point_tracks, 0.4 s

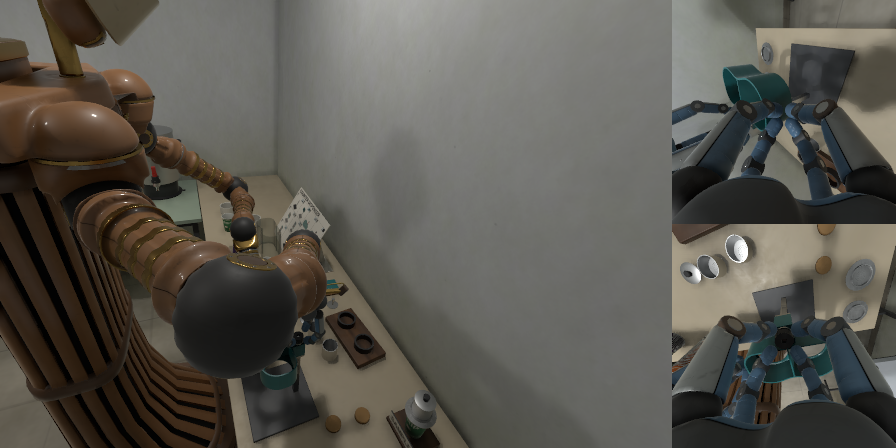R -101 296 841, -10 86 50, -54 38 -76, 36, tips 0 -28 179, 28 0 178, 0 28 179, -28 0 179. L -214 282 917, 28 94 -22, -89 33 30, 13, tips 0 16 179, 16 0 179, 0 -16 179, -16 0 179. Base. Camera 948, 10 -86 -50
0: (299.6, 299.4, 0.781)
1: (304.2, 325.8, 0.862)
2: (291.2, 339.0, 0.820)
3: (0.000, -0.028, 0.179)
4: (0.028, 0.000, 0.178)
5: (0.000, 0.028, 0.179)
6: (-0.028, 0.000, 0.179)
10: (253.6, 278.8, 0.944)
11: (257.9, 319.8, 0.922)
12: (267.0, 317.1, 0.912)
13: (0.000, 0.016, 0.179)
14: (0.016, 0.000, 0.179)
15: (0.000, -0.016, 0.179)
16: (-0.016, 0.000, 0.179)
base: (0.000, 0.000, 0.000)

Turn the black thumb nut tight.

0: (299.8, 299.3, 0.782)
1: (303.5, 326.5, 0.860)
2: (291.9, 338.0, 0.823)
3: (0.000, -0.023, 0.179)
4: (0.024, 0.000, 0.178)
5: (0.000, 0.023, 0.179)
6: (-0.023, 0.000, 0.179)
10: (253.6, 278.9, 0.944)
11: (257.9, 319.8, 0.922)
12: (267.0, 317.2, 0.912)
